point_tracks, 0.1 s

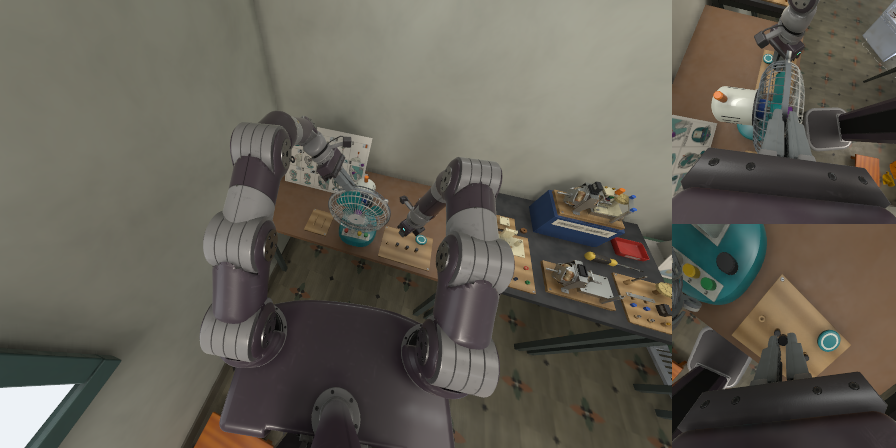R 279 34 918, -4 38 93, 83 -51 24, 12. L 43 -130 754, 60 60 53, -32 79 -53, 8. Base. Camera 902, 0 -55 -84
0: (413.8, 219.8, 0.807)
1: (400.2, 233.2, 0.914)
2: (406.1, 229.1, 0.922)
10: (325.5, 157.8, 0.691)
11: (346.5, 187.5, 0.747)
12: (349.0, 181.6, 0.762)
base: (0.000, 0.000, 0.000)

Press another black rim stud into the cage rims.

0: (424.8, 213.7, 0.761)
1: (412.5, 226.8, 0.872)
2: (415.5, 223.2, 0.877)
10: (325.1, 157.6, 0.690)
11: (346.4, 186.5, 0.748)
12: (348.1, 182.4, 0.759)
